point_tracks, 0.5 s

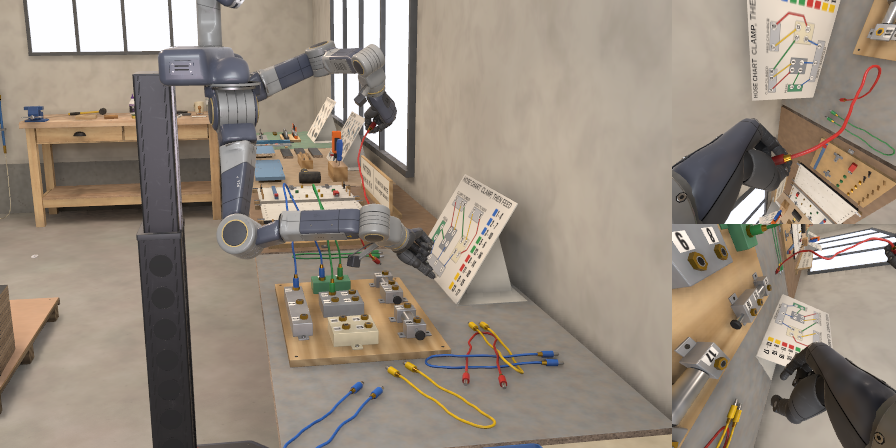R 219 109 1738, 71 66 23, -1 -32 95, 14, tips 15 27 124, 15 67 125, 6 43 74, -10 40 66, -21 39 59. L 97 -269 2106, -39 45 80, -87 -47 -16, 0, tips 11 -42 122, 17 -48 124, 6 -45 62, -11 -43 55, -22 -43 50. Base. Camera 1524, -1 -97 -25
0: (392.6, 235.8, 1.710)
1: (428.9, 272.2, 1.722)
2: (427.2, 266.7, 1.754)
3: (0.015, 0.027, 0.124)
4: (0.015, 0.067, 0.125)
5: (0.006, 0.043, 0.074)
6: (-0.010, 0.040, 0.066)
7: (-0.021, 0.039, 0.059)
10: (387.9, 104.2, 2.009)
11: (365.9, 126.7, 2.104)
12: (372.0, 130.2, 2.107)
13: (0.011, -0.042, 0.122)
14: (0.017, -0.048, 0.124)
15: (0.006, -0.045, 0.062)
16: (-0.011, -0.043, 0.055)
17: (-0.022, -0.043, 0.050)
base: (0.000, 0.000, 0.000)

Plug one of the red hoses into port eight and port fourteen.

0: (392.5, 235.5, 1.712)
1: (428.8, 271.8, 1.723)
2: (427.1, 266.4, 1.755)
3: (0.015, 0.026, 0.124)
5: (0.006, 0.044, 0.073)
10: (387.9, 104.1, 2.009)
11: (365.9, 126.6, 2.104)
12: (372.0, 130.0, 2.107)
13: (0.023, -0.063, 0.113)
14: (0.021, -0.030, 0.115)
15: (0.006, -0.046, 0.062)
16: (-0.010, -0.043, 0.055)
